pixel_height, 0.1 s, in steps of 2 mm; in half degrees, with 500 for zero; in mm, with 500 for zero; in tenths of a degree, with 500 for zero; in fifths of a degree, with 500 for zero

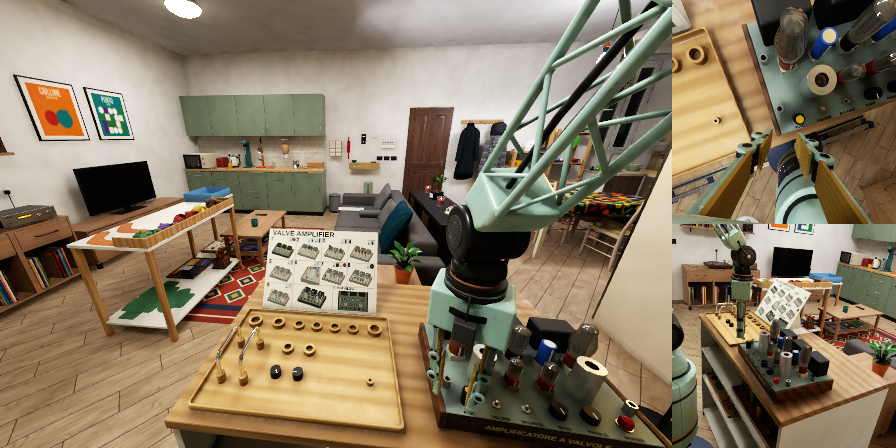R 238 474 339, 4 100 0, 83 -3 -56, 46. Base. Head -17 20. Camera 1485, 0 34 94, 100 0 0

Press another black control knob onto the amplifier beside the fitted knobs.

R431386503500509504500 B500500500
